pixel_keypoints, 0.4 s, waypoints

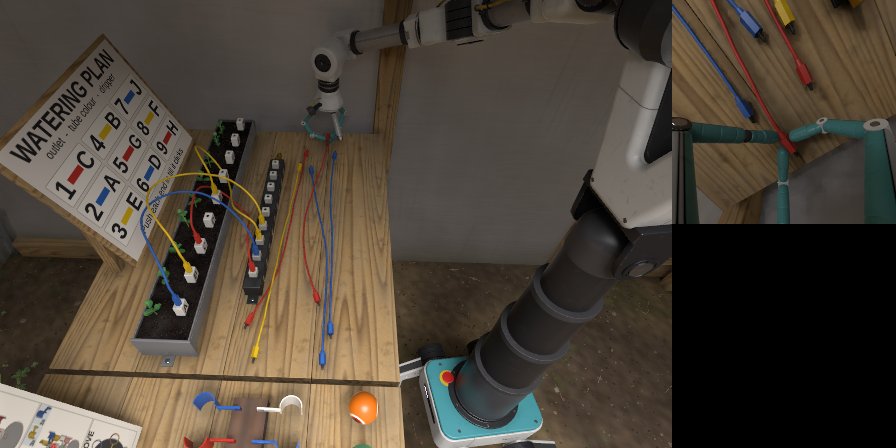R -23 -250 1262, -1 65 76, -41 -70 59, 15, tips 0 -13 166, 13 7 167, -12 6 166. Base. Camera 786, 1 -66 -76

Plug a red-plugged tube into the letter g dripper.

R492326489493379493491373487t500501500i496498498m503499499 B500500500
